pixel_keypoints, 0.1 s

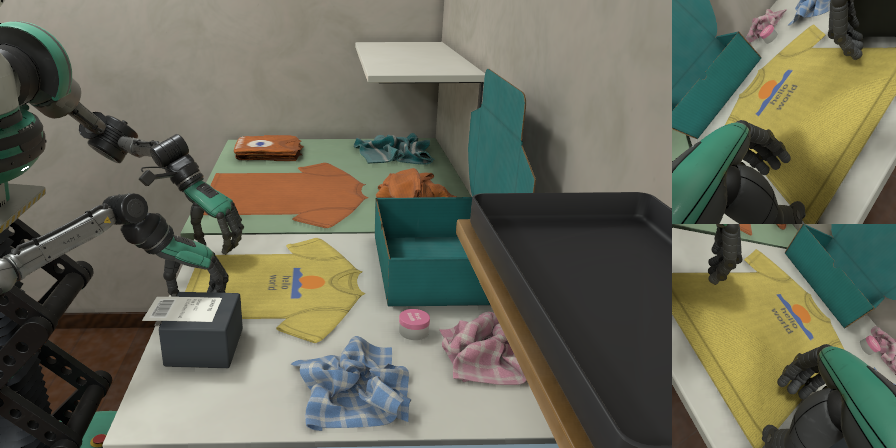R -260 130 1160, 0 92 40, 89 -18 41, 45, tips 15 17 124, 21 77 125, 4 76 125, -12 77 122, -28 80 109. L -263 45 1358, 1 92 39, -92 -15 37, 45, tips 14 -17 124, 21 -77 125, 4 -77 125, -12 -77 122, -28 -80 110. Base. Camera 1418, 0 -92 -40

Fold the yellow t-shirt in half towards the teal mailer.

R354522503341615502378602504t500500500i500500500m500501500r500500500l500500500 L374458502365531503393540501t500500500i500500500m500500500r500500500l500500500 B500500500
